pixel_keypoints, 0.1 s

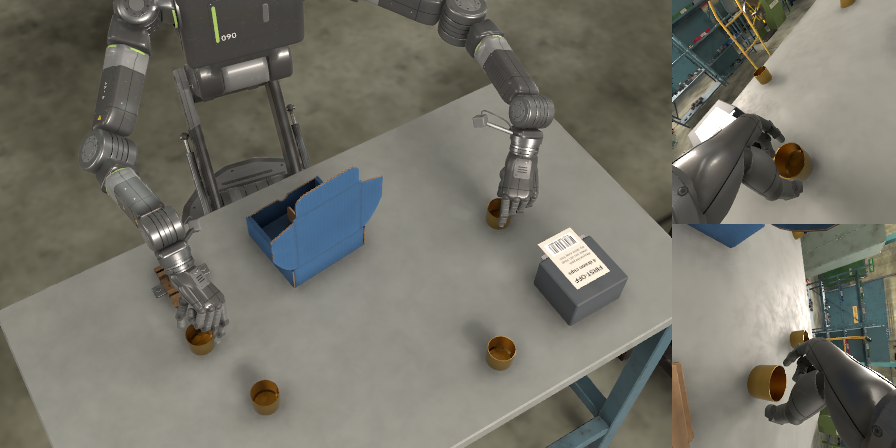R -268 209 1801, -20 88 42, 91 32 -25, 44, tips 15 6 124, 15 85 125, 6 44 74, -10 40 66, -22 39 59. L 357 -36 1969, -10 57 82, 8 -81 58, 43, tips 15 -7 124, 15 -85 125, 7 -44 74, -10 -41 66, -21 -39 59. Base. Camera 1634, -1 -58 -81

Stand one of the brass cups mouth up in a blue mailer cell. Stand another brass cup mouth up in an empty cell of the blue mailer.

R373582503349650504380668503t500500500i500501500m500500500r500501500l500500501 L677426503662457504664496502t500499500i500498500m500500500r500500500l500500501 B500500500
